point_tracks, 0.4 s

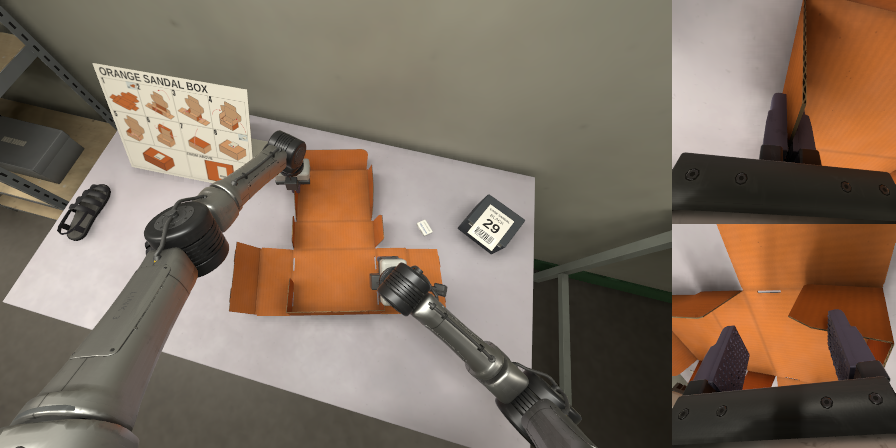R 122 128 699, -1 5 100, 2 100 -5, 73. L -120 -114 857, 0 39 92, 100 -2 1, 1. Base. Head 0 69. Camera 804, 0 -36 -93
0: (396.1, 283.3, 0.579)
1: (384.4, 256.4, 0.702)
2: (385.5, 294.7, 0.697)
10: (289.0, 161.4, 0.747)
11: (298.5, 184.8, 0.858)
12: (291.3, 184.9, 0.857)
base: (0.000, 0.000, 0.000)
head: (0.000, 1.200)

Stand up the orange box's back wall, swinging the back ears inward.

0: (394.8, 285.9, 0.592)
1: (384.1, 257.2, 0.713)
2: (384.8, 295.3, 0.711)
10: (287.8, 158.3, 0.731)
11: (297.3, 182.9, 0.841)
12: (290.4, 183.0, 0.841)
head: (-0.002, 1.199)
